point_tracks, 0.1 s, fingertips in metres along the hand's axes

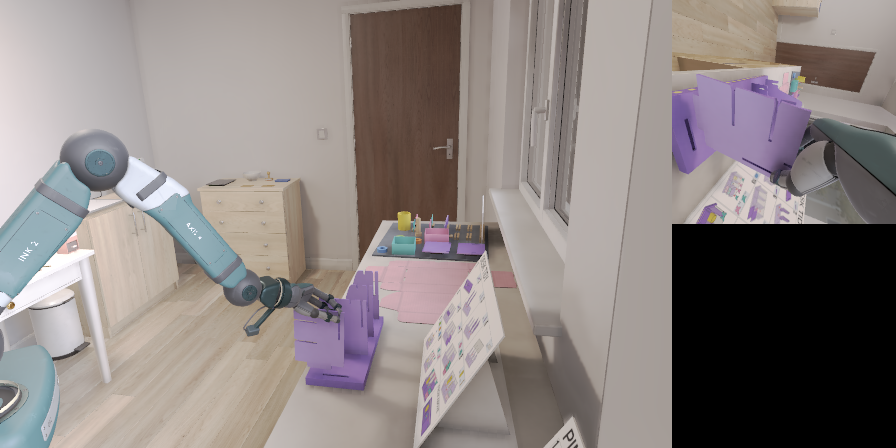R -2 210 1052, 85 52 5, 15 -33 93, 0, tips 15 40 124, 21 54 124, 4 53 125. Base. Camera 669, -5 -96 -28
0: (288.7, 288.2, 1.047)
1: (333.3, 317.9, 1.043)
2: (334.7, 313.3, 1.062)
3 thumb: (0.015, 0.040, 0.124)
4 index: (0.021, 0.054, 0.124)
5 middle: (0.004, 0.053, 0.125)
base: (0.000, 0.000, 0.000)

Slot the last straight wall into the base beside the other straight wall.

0: (288.9, 289.3, 1.048)
1: (333.5, 319.0, 1.045)
2: (334.8, 314.4, 1.064)
3 thumb: (0.015, 0.050, 0.120)
4 index: (0.021, 0.049, 0.122)
5 middle: (0.005, 0.049, 0.123)
